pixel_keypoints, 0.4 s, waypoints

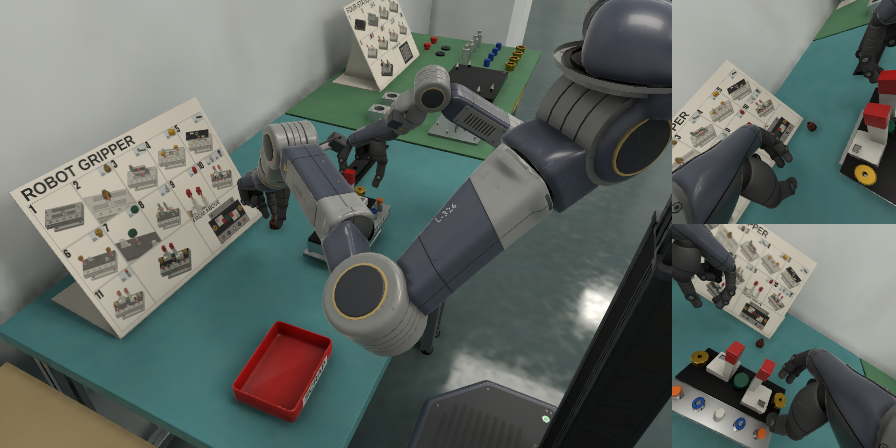R 54 -99 1040, -8 86 51, -88 -30 36, 50, tips 15 14 125, 24 79 126, 7 80 125, -10 41 62, -22 39 57. L -117 -16 929, 0 79 61, 55 51 -66, 20, tips 15 -29 124, 24 -64 125, 7 -64 125, -10 -40 66, -22 -39 60. Base. Camera 701, 1 -79 -62

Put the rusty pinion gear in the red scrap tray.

R554305538559391536533382533t500500500i500501500m500500500r500500503l500500502 L433375586443460580431445579t500500500i500500500m500500500r500500500l501500500 B500501500
